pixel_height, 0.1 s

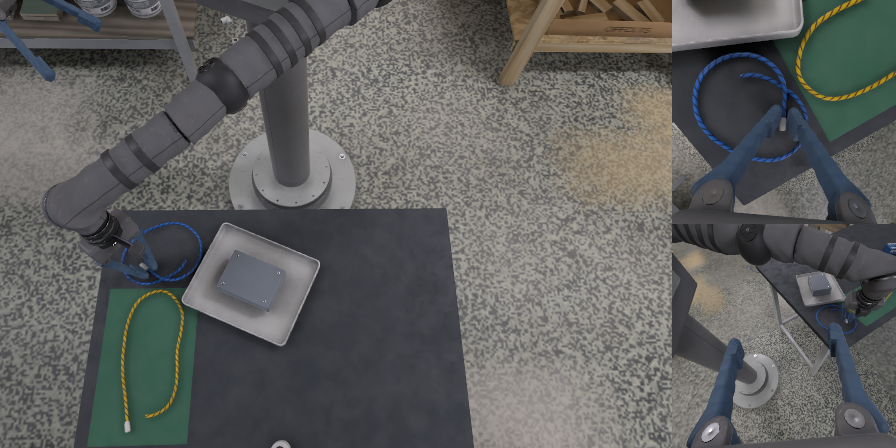R -467 738 634, 74 56 -38, -42 -6 -91, 124. L -375 1020 290, 21 96 -17, -63 0 -78, 8. Camera 1035, 3 93 36, 100 -4 0

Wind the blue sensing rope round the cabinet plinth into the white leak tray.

R071047297 L144266018501500500498
